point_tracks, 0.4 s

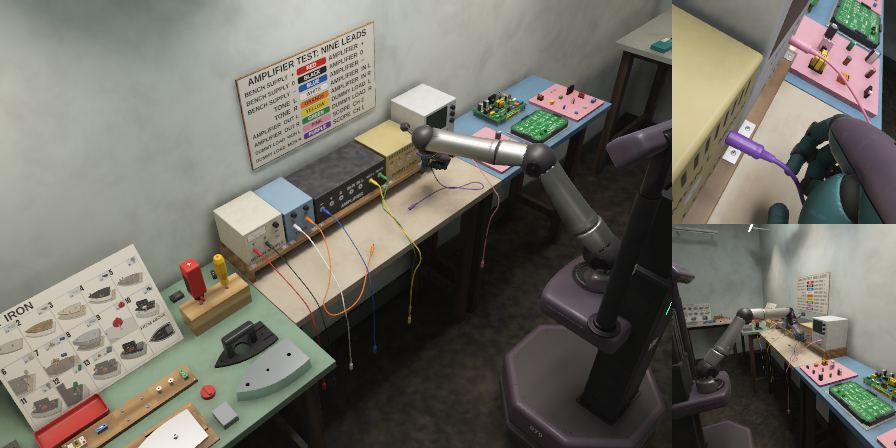R 323 -186 2094, -13 67 73, 76 -41 51, 14, tips 17 26 106, 18 67 108, 6 43 74, -10 40 66, -22 39 59. Base. Camera 2113, -6 -76 -65
0: (436.7, 142.9, 2.006)
1: (424.6, 171.2, 2.085)
2: (431.3, 167.6, 2.103)
3: (0.017, 0.026, 0.106)
4: (0.018, 0.067, 0.108)
5: (0.006, 0.043, 0.074)
6: (-0.010, 0.040, 0.066)
7: (-0.022, 0.039, 0.059)
base: (0.000, 0.000, 0.000)

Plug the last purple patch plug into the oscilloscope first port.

0: (436.7, 142.9, 2.006)
1: (425.3, 170.9, 2.087)
2: (430.6, 168.0, 2.101)
3: (0.017, 0.030, 0.106)
4: (0.018, 0.059, 0.108)
5: (0.006, 0.044, 0.074)
